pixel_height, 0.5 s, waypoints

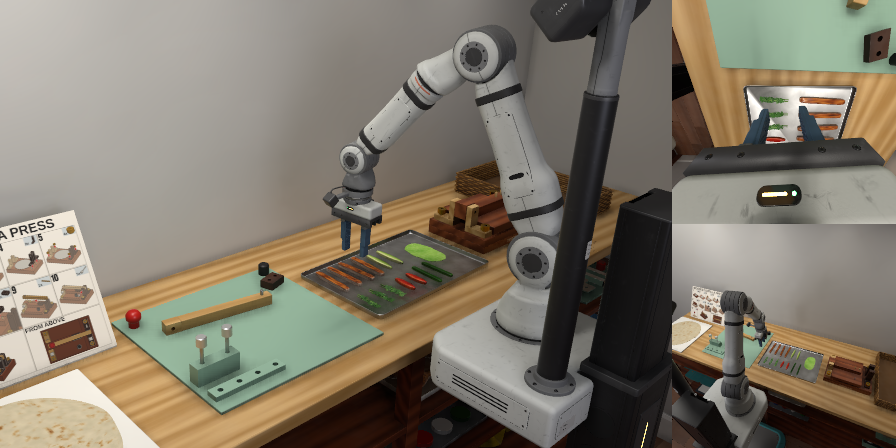R 72 740 1577, 0 100 1, -77 -1 64, 42. Base. Camera 890, 2 40 92, 100 -4 0

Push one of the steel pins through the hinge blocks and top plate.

R295276147498495501500 B500500500
